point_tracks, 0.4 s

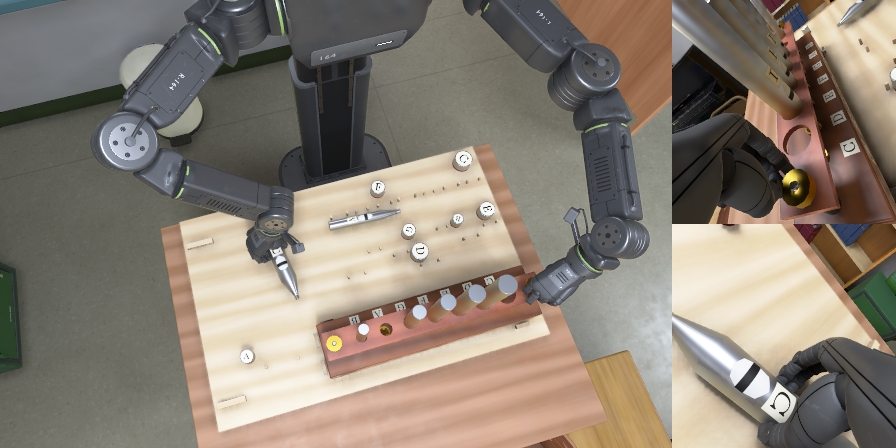R -138 61 1145, 30 18 94, -85 49 18, 31, tips 12 17 104, 20 61 105, 6 61 105, -9 36 47, -18 35 43. L 386 125 988, 0 33 94, 81 -55 19, 0, tips 1 -42 97, 15 -50 106, 1 -46 104, -8 -36 47, -18 -35 42. Base. Camera 1133, -1 -33 -94
0: (249.9, 242.1, 1.033)
1: (283.6, 244.3, 1.141)
2: (264.8, 255.1, 1.150)
3: (0.012, 0.017, 0.104)
4: (0.020, 0.061, 0.105)
5: (0.006, 0.061, 0.105)
6: (-0.009, 0.036, 0.047)
7: (-0.018, 0.035, 0.043)
10: (557.0, 272.2, 0.875)
11: (535.4, 283.8, 0.990)
12: (527.9, 289.7, 0.986)
13: (0.001, -0.042, 0.097)
14: (0.015, -0.050, 0.106)
15: (0.001, -0.046, 0.104)
16: (-0.008, -0.036, 0.047)
17: (-0.018, -0.035, 0.042)
base: (0.000, 0.000, 0.000)

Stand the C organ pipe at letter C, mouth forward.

0: (250.4, 241.2, 1.033)
1: (281.2, 245.3, 1.142)
2: (267.8, 252.9, 1.149)
3: (0.014, 0.034, 0.100)
4: (0.019, 0.051, 0.103)
5: (0.005, 0.052, 0.103)
6: (-0.009, 0.035, 0.047)
10: (558.5, 271.6, 0.874)
11: (536.9, 283.2, 0.989)
12: (529.4, 289.1, 0.986)
13: (0.015, -0.057, 0.091)
14: (0.016, -0.029, 0.098)
15: (0.004, -0.034, 0.097)
16: (-0.008, -0.035, 0.047)
17: (-0.018, -0.034, 0.043)
